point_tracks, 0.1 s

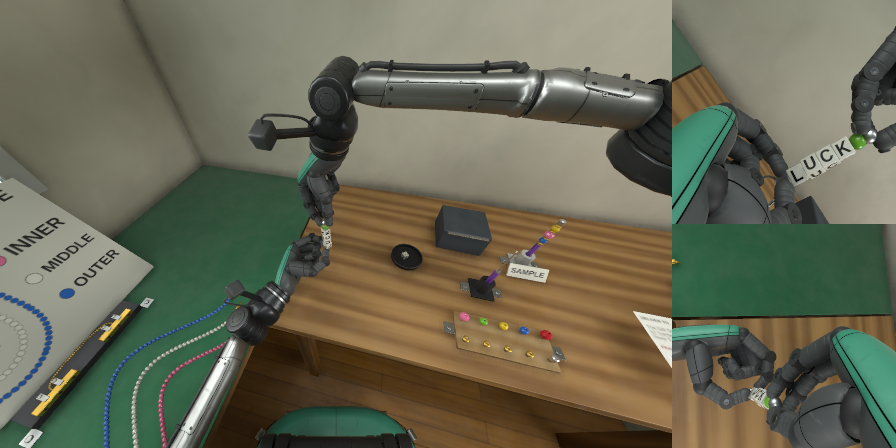R -20 -10 429, 26 87 42, -56 -22 80, 0, tips 15 40 124, 24 59 125, 6 50 125, -10 43 56, -22 42 51. L -12 50 492, 95 -32 4, 26 69 -67, 0, tips 17 -37 106, 19 -56 108, 7 -45 63, -10 -43 56, -22 -42 51. Base. Head 0 38. Camera 1281, 0 -69 -72
0: (305.1, 155.3, 0.378)
1: (327.6, 218.9, 0.421)
2: (322.1, 216.9, 0.437)
3: (0.015, 0.040, 0.124)
4: (0.024, 0.059, 0.125)
5: (0.006, 0.050, 0.125)
6: (-0.010, 0.043, 0.056)
7: (-0.022, 0.042, 0.051)
10: (277.2, 263.6, 0.487)
11: (330.6, 249.4, 0.485)
12: (328.4, 242.5, 0.498)
13: (0.017, -0.037, 0.106)
14: (0.019, -0.056, 0.108)
15: (0.007, -0.045, 0.063)
16: (-0.010, -0.043, 0.056)
17: (-0.022, -0.042, 0.051)
base: (0.000, 0.000, 0.000)
head: (0.001, 0.663)

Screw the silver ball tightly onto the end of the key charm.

0: (318.1, 152.4, 0.386)
1: (325.6, 219.4, 0.420)
2: (324.2, 216.0, 0.439)
3: (0.017, 0.049, 0.121)
4: (0.022, 0.052, 0.123)
5: (0.006, 0.049, 0.124)
7: (-0.021, 0.041, 0.052)
10: (277.2, 263.5, 0.487)
11: (330.7, 249.3, 0.485)
12: (328.5, 242.4, 0.498)
13: (0.018, -0.042, 0.103)
14: (0.020, -0.049, 0.104)
16: (-0.010, -0.043, 0.057)
17: (-0.021, -0.042, 0.051)
